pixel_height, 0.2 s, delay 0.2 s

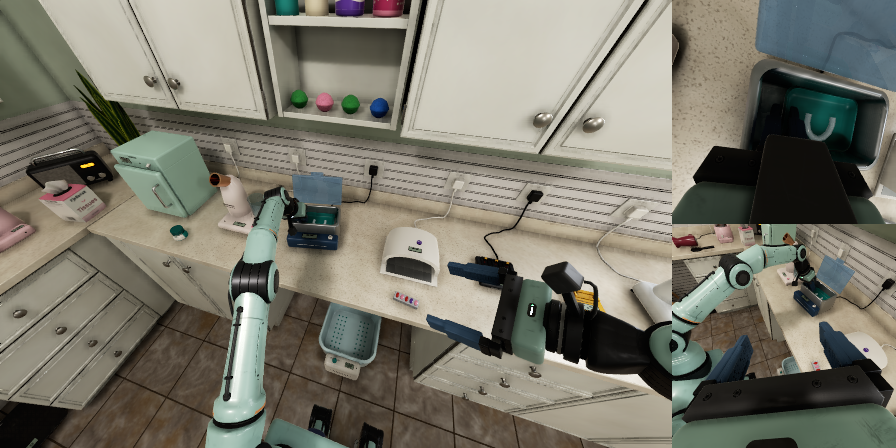R 185 349 177, -69 46 56, 54 -19 82, 94. L -135 640 657, 23 85 47, 97 -21 -10, 13. Camera 707, 0 71 70, 100 0 0

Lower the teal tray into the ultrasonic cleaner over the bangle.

L298215099500500500505
